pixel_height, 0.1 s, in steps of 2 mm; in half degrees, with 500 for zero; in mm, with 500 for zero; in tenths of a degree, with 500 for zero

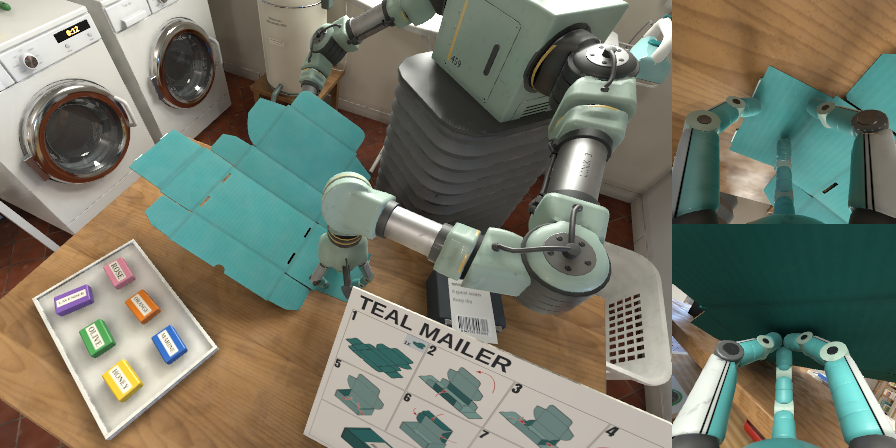R -24 563 623, 26 -46 -85, -96 -4 -28, 4, tips 0 -11 147, 8 4 146, -9 5 146. L 38 628 323, 0 100 0, -82 0 -57, 55, tips 0 35 147, 31 -18 147, -30 -18 147. Base. Camera 1466, 4 81 58, 100 -5 0

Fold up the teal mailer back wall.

R304151469506499515502t500500499i503502501m499500500 L339275415500500501501t500501500i499500501m499500501 B500500500
